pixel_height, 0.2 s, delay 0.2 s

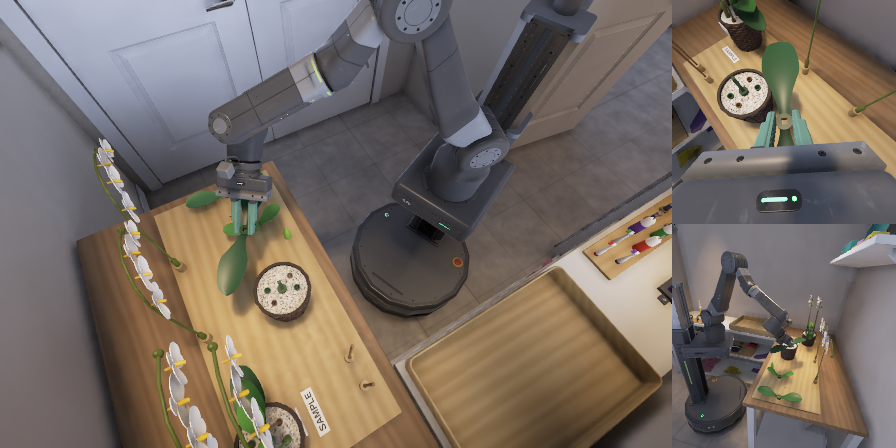R -192 667 329, -9 72 -69, -99 0 13, 23. Base. Camera 874, 2 89 45, 100 -2 0

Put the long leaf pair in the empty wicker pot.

R258250205500466499477 B500500500
